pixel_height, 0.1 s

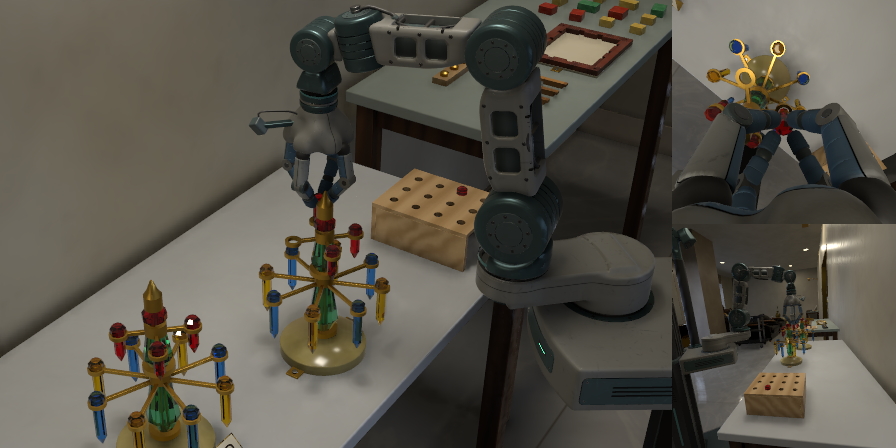R -14 859 1467, 0 100 1, 51 -1 86, 18, tips 0 -18 157, 18 0 157, 0 19 157, -19 0 157. Base. Camera 1142, 1 53 85, 100 -2 0

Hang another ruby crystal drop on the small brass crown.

R317204260500500500485t500505498i492500496m500491496r507500496
